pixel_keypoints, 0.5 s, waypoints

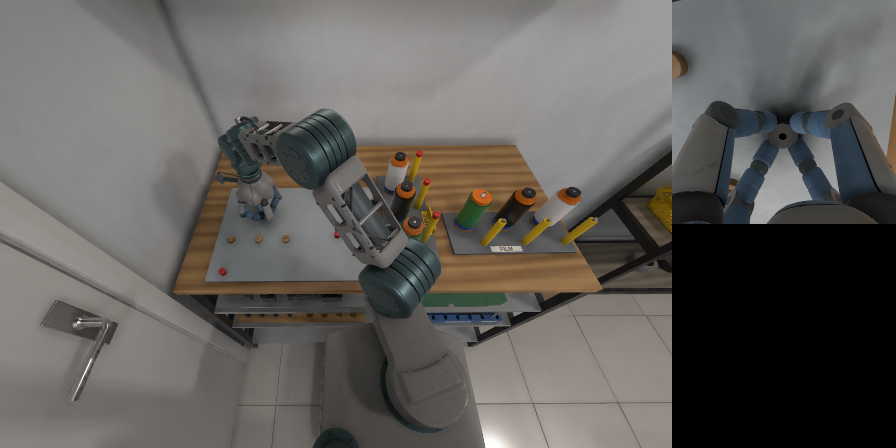R -224 -35 828, 0 57 82, 82 -47 33, 25, tips 0 -24 156, 22 0 157, 0 20 157, -22 0 157. Base. Head 2 55. Camera 686, 0 -57 -82

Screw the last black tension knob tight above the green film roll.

R425423442430472450438464448t500512495i479500489m500478488r521500489 B500500500
